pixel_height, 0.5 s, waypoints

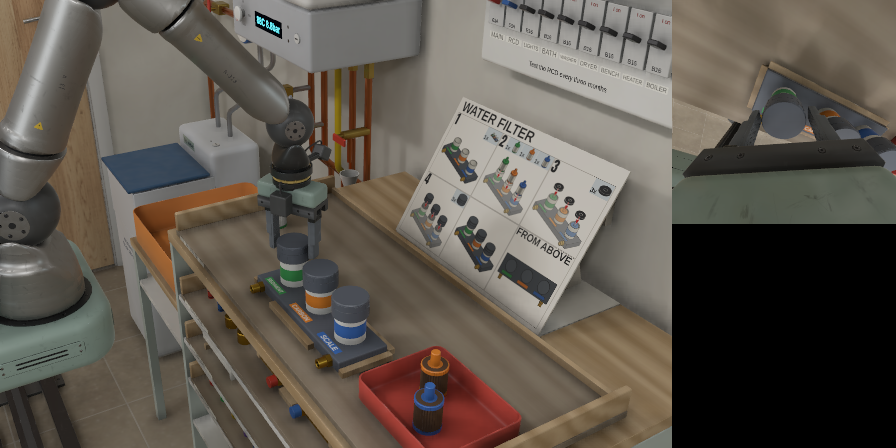R -73 648 1142, 0 100 0, 87 0 -49, 68. Camera 752, 0 47 88, 100 0 0

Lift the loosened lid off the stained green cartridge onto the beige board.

R293244104500475500479
